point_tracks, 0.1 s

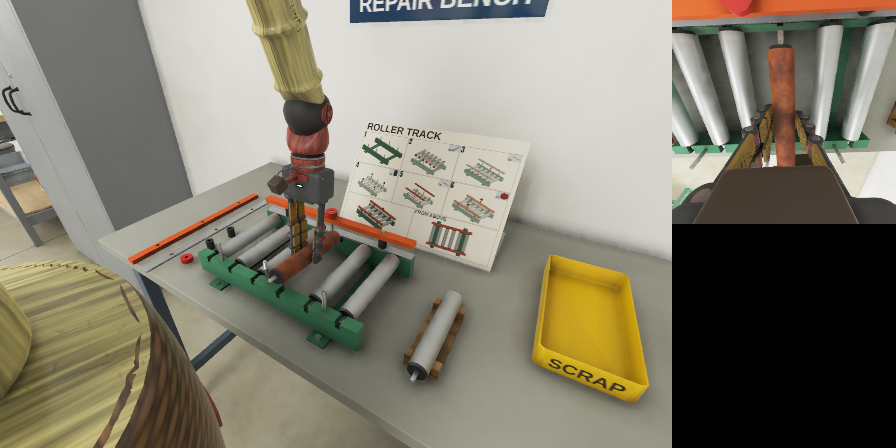R -58 55 684, -3 90 44, 83 27 -49, 34. Camera 498, -3 -85 -52
0: (307.1, 195.8, 0.631)
1: (297.4, 245.1, 0.697)
2: (317.6, 253.0, 0.671)

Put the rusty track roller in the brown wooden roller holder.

0: (302.6, 179.6, 0.605)
1: (296.8, 231.5, 0.675)
2: (314.6, 238.0, 0.652)
